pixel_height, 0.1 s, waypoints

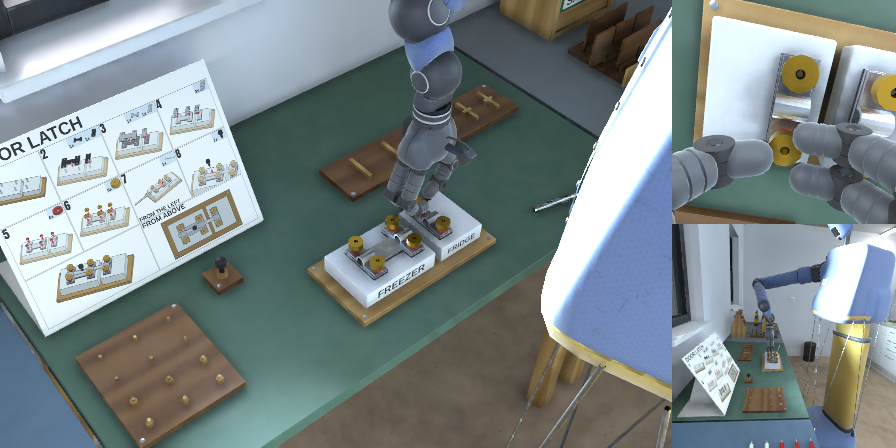R 154 1032 1089, -1 100 0, -69 -1 -72, 11, tips 0 -19 159, 15 15 160, -15 15 160. Base. Camera 1111, 1 71 71, 100 -1 0

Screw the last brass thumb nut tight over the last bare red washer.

R421201076500591500489t500506497i500496498m500496498 B500500500
